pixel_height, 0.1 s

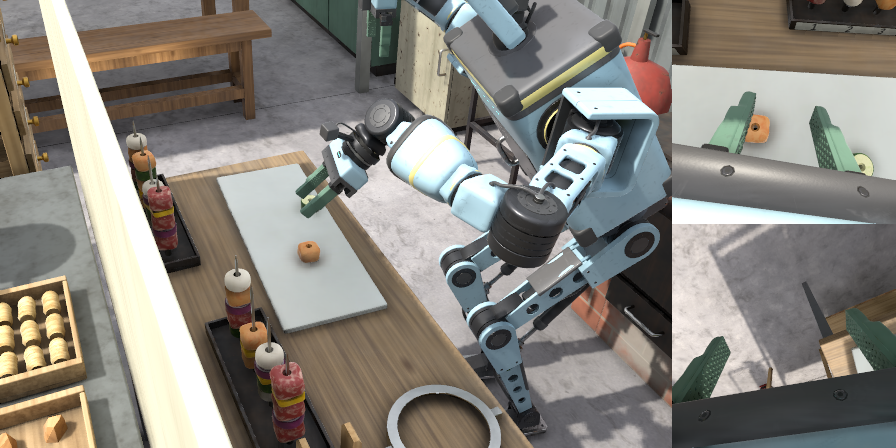R 108 611 1542, 0 100 0, 20 0 -98, 110. L -39 723 1055, -70 70 -13, -18 0 98, 52. Base. Camera 848, 1 59 81, 100 -2 0

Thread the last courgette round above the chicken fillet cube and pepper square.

R377040236500500500500 L308191109501506499500 B500500500
